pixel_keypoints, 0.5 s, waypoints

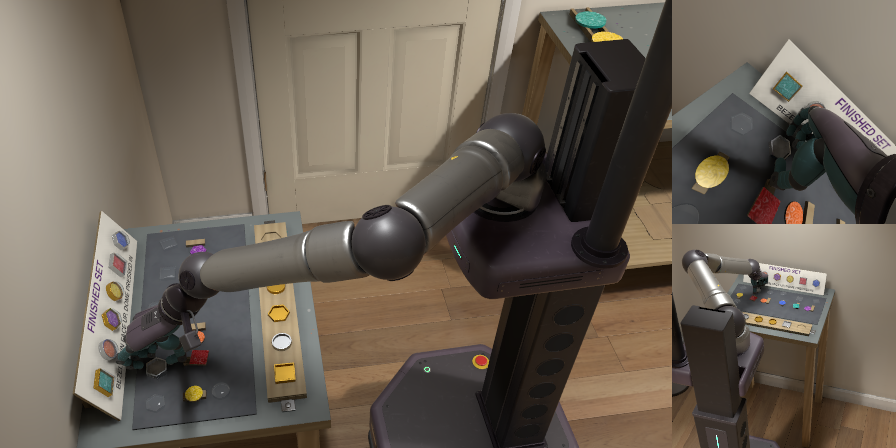R -324 255 1264, 1 71 70, -99 13 -11, 24, tips 16 20 107, 16 74 108, 6 43 74, -10 40 66, -22 39 59. Base. Camera 1917, -1 -71 -70

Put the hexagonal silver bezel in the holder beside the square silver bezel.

R308652503332710503311714503t501505500i501495500m500500500r500500500l501500499 B500500500
